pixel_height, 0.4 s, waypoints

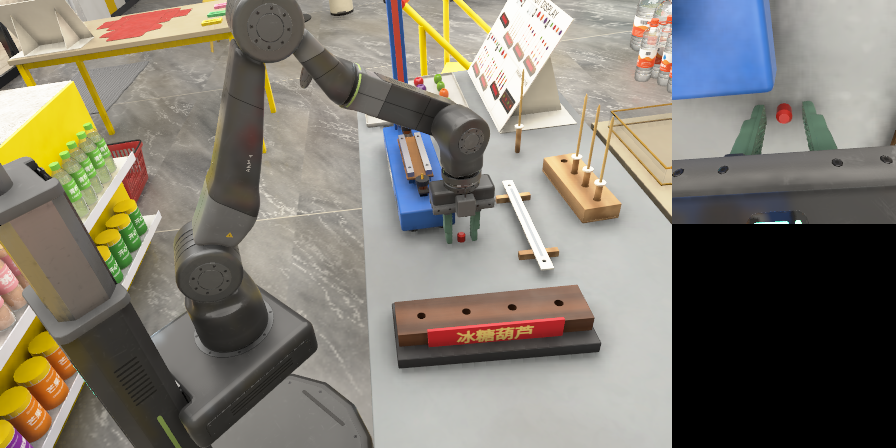R 150 650 777, 0 100 0, 100 0 2, 37. Base. Camera 664, -9 60 79, 99 15 0

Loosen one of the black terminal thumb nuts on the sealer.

R460227029500504500500
